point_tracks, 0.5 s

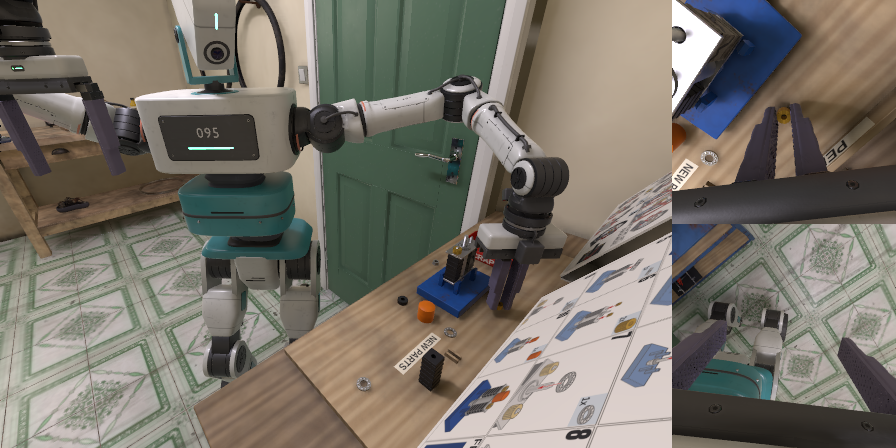R -442 -97 521, 3 88 48, -100 0 6, 128. L 323 153 601, 2 88 48, 100 -1 -2, 15. Camera 1309, -2 -88 -48
0: (43.1, 90.1, 0.463)
1: (118.3, 165.8, 0.516)
2: (36.7, 166.6, 0.525)
10: (514.4, 249.9, 0.543)
11: (507.4, 300.5, 0.600)
12: (489.3, 300.6, 0.601)

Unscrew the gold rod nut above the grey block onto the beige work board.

0: (43.1, 90.1, 0.463)
1: (118.4, 165.8, 0.516)
2: (36.8, 166.6, 0.525)
10: (512.1, 256.5, 0.550)
11: (510.1, 306.7, 0.605)
12: (484.0, 306.0, 0.608)
